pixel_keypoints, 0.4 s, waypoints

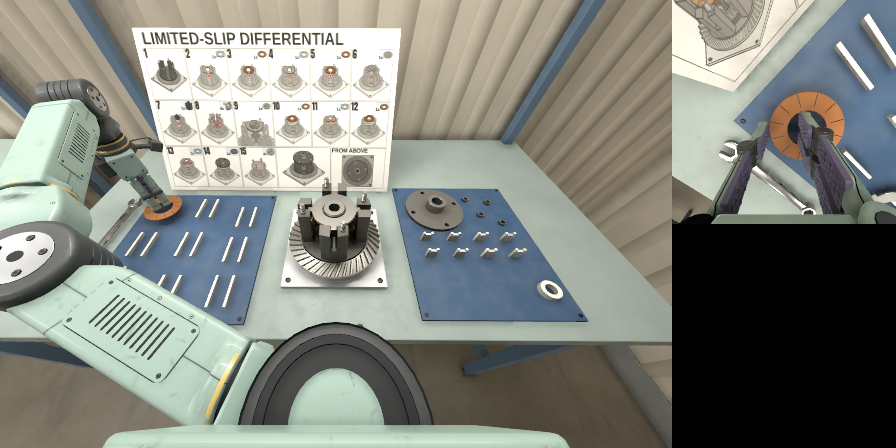R -487 -71 607, 0 64 77, 70 55 -46, 35. Base. Head 0 50. Camera 458, 0 -64 -77

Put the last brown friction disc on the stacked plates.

R320376372346438392354452394
